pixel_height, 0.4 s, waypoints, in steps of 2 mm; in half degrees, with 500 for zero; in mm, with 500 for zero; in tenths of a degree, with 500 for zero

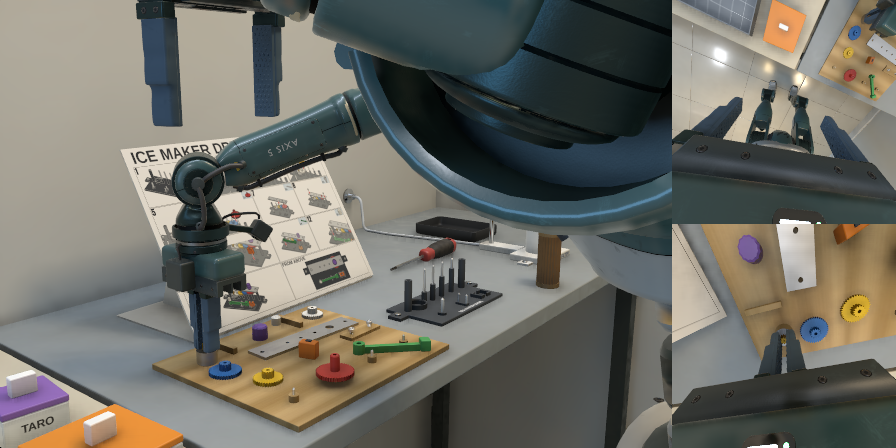R -169 337 864, 0 100 0, 75 0 -66, 8. L -89 26 564, 0 100 0, 51 0 86, 110. Base. Camera 1226, 0 21 98, 100 1 0

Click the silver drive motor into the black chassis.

R210295473500500500492 B500500500
